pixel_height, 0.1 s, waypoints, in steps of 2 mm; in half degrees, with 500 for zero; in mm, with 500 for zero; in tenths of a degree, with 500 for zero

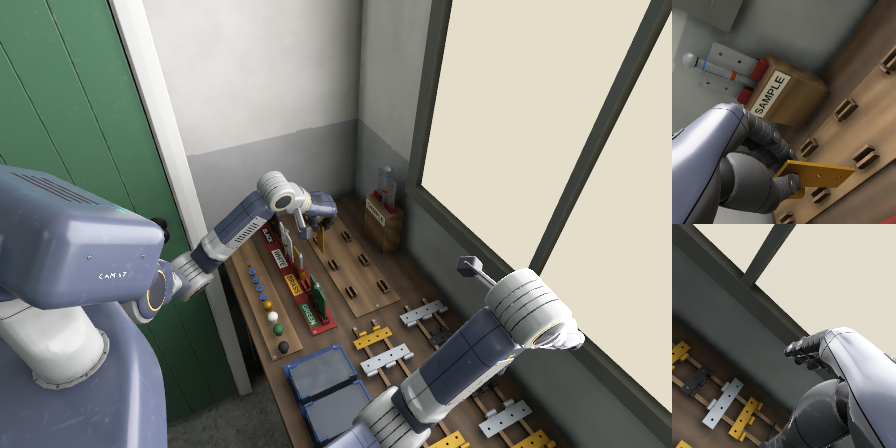R 301 579 355, 0 100 0, 83 0 55, 96, tips 15 -12 123, 21 106 124, 4 106 125, -13 107 122, -28 104 102. L -42 722 814, -10 94 33, -91 5 -42, 0, tips 16 -39 124, 24 -54 125, 7 -52 126, -10 -43 55, -22 -42 51. Base. Camera 1749, 0 66 75, 100 0 0

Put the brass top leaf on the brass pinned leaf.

R523349585500500500500 L306244511499500501501t502480492i498509497m498511494r500500500l500500500 B500500500
